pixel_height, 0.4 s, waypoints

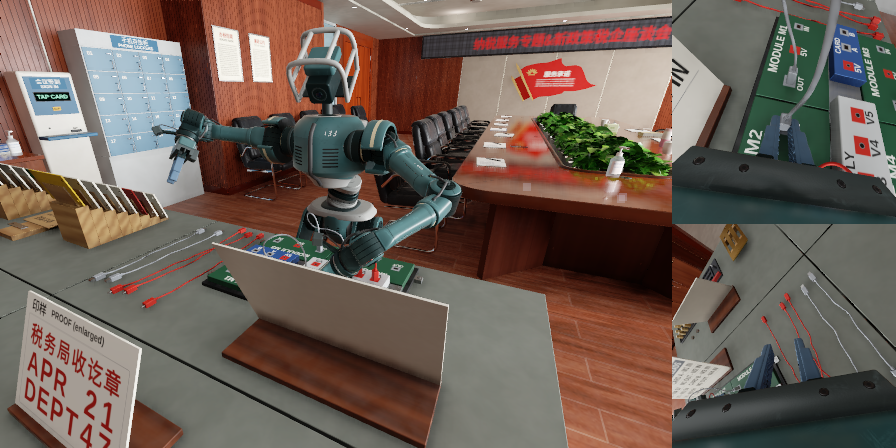R -505 246 965, -19 77 -61, -62 39 68, 30. L -73 458 689, -66 68 33, 46 1 89, 13. Base. Camera 512, 0 38 92, 100 1 0

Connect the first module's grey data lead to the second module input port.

R171178265501501501500 L308291036500500498487 B500500500
